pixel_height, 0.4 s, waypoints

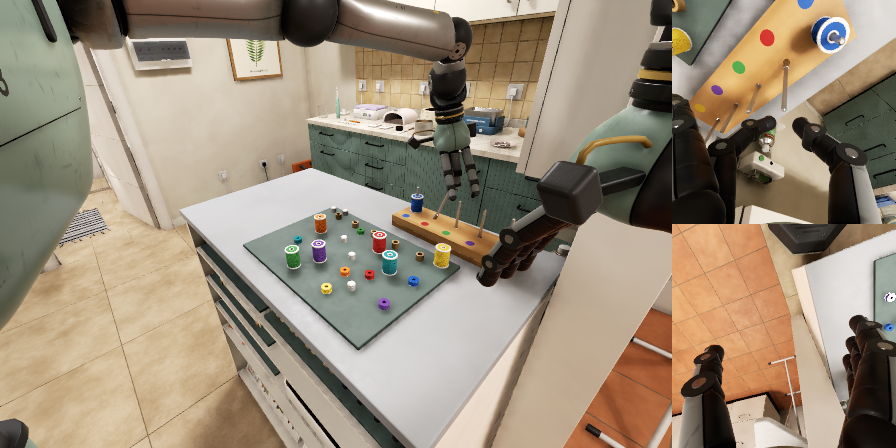R 183 177 160, 0 100 0, -44 0 90, 126, tips 0 -75 145, 23 74 147, 0 74 147, -23 74 147. L 274 284 693, 19 98 -2, 11 0 99, 16, tips 0 18 145, 23 -97 134, 0 -16 146, -23 -103 129. Base. Camera 422, -3 49 87, 100 5 0

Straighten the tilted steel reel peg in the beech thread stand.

R595315244 L452181137500500500501t500500500i500496496m500500500r500500500 B500500500
